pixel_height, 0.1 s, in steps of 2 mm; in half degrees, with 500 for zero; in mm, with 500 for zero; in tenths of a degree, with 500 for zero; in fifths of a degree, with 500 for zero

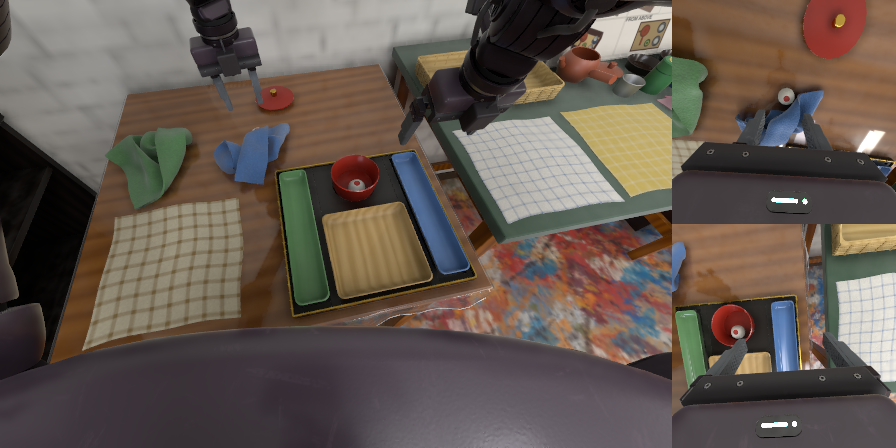R 171 308 355, -7 94 33, 98 1 20, 110. L -197 361 512, 3 100 -1, 95 -2 31, 54. Base. Head 0 60. Camera 1169, 0 87 50, 100 0 0

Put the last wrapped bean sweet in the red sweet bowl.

R438130430 L243100402498485496500
